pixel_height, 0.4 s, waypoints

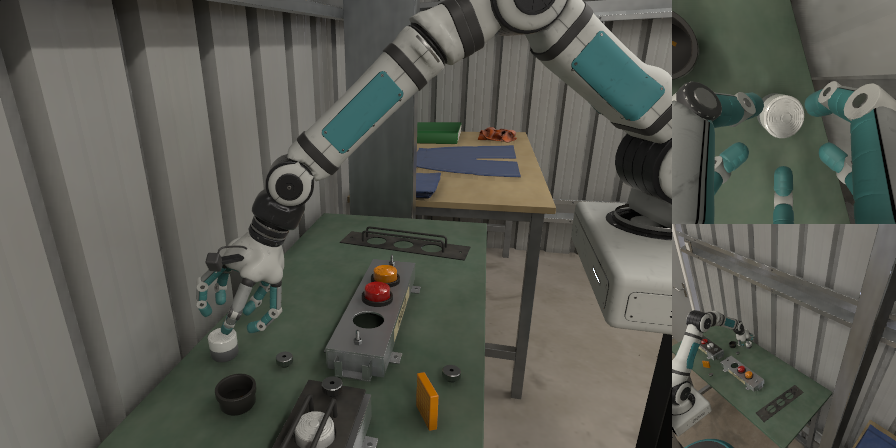R -192 406 671, -46 89 -2, -5 0 100, 64, tips 0 -40 146, 39 -12 146, 24 33 146, -24 32 147, -39 -13 146. Base. Camera 490, -2 35 94, 100 4 0

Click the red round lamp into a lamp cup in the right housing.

R220328054502501450501t500500500i500500500m500500500r500500500l500500500 B500500500
